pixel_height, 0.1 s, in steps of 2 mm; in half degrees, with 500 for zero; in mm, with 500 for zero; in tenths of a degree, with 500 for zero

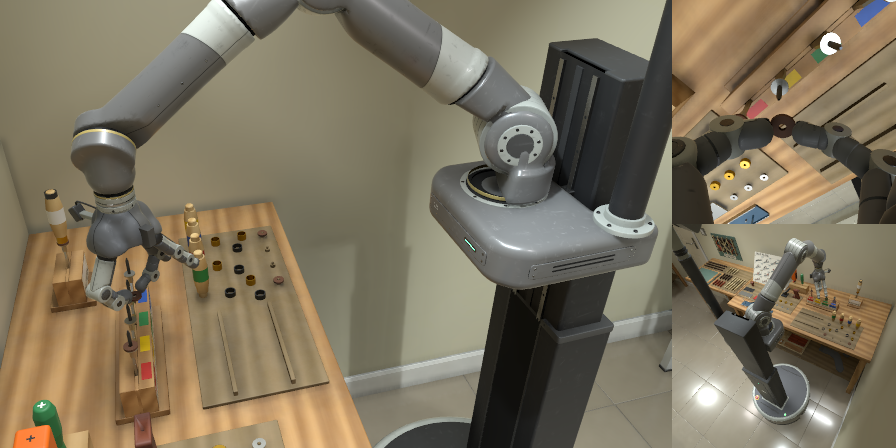R -333 677 842, 0 100 0, 48 0 88, 15, tips 0 -21 158, 30 111 167, 0 17 160, -30 116 164. Base. Camera 1721, 1 54 84, 100 -1 0

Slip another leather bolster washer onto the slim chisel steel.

R133295521500500501485t500502499i500500500m500496498r500500500 B500500500
